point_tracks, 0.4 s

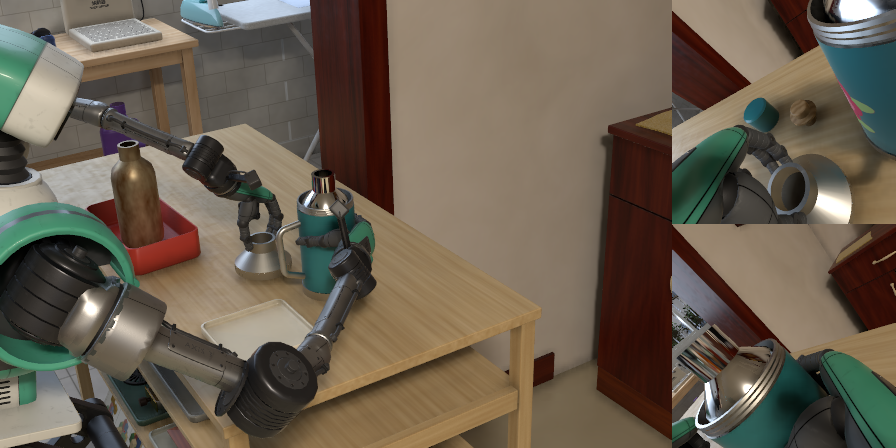R -15 13 1667, -61 -10 79, 77 -32 55, 96, tips 16 -10 123, 22 106 124, 5 101 127, -12 101 122, -28 99 105. L -144 27 1769, 5 91 42, -63 36 -69, 45, tips 15 -17 124, 24 -78 125, 6 -77 125, -10 -40 61, -21 -40 55. Base. Camera 834, -6 -90 -42
0: (369.3, 237.9, 1.572)
1: (301.2, 241.2, 1.634)
2: (351.3, 220.2, 1.699)
3: (0.016, -0.010, 0.123)
4: (0.022, 0.106, 0.124)
5: (0.005, 0.101, 0.127)
6: (-0.012, 0.101, 0.122)
7: (-0.028, 0.099, 0.105)
10: (253.6, 179.0, 1.719)
11: (247.3, 243.6, 1.747)
12: (271.0, 231.0, 1.792)
13: (0.015, -0.017, 0.124)
14: (0.024, -0.078, 0.125)
15: (0.006, -0.077, 0.125)
16: (-0.010, -0.040, 0.061)
17: (-0.021, -0.040, 0.055)
base: (0.000, 0.000, 0.000)

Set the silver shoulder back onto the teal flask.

0: (369.4, 239.0, 1.573)
1: (304.1, 241.2, 1.639)
2: (348.9, 222.6, 1.696)
3: (0.013, 0.019, 0.125)
4: (0.021, 0.079, 0.129)
5: (0.005, 0.088, 0.127)
6: (-0.012, 0.094, 0.123)
7: (-0.028, 0.100, 0.105)
10: (251.5, 138.1, 1.683)
11: (250.3, 204.0, 1.713)
12: (264.5, 193.8, 1.753)
13: (0.017, -0.044, 0.118)
14: (0.022, -0.063, 0.123)
15: (0.006, -0.063, 0.122)
16: (-0.010, -0.041, 0.057)
17: (-0.021, -0.041, 0.053)
